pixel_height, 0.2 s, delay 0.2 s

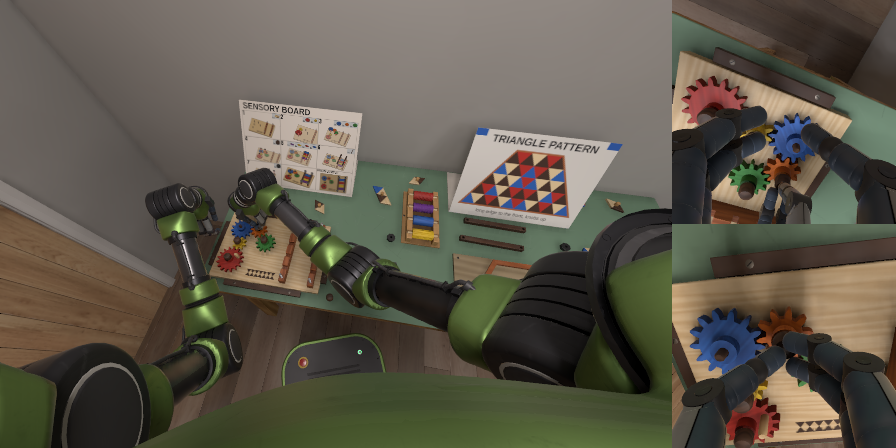R -269 765 428, 1 100 0, 99 -1 -17, 0, tips 0 -7 145, 12 8 146, -12 8 147. L -384 722 403, 0 100 0, -13 0 99, 27, tips 0 22 145, 12 -22 146, -12 -21 146. Base. Camera 839, 0 87 49, 100 0 0

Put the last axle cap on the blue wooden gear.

R254221089500498501501t500505499i500494499m500493498 L212223114500500500499t500500500i500500500m500500500 B500500500
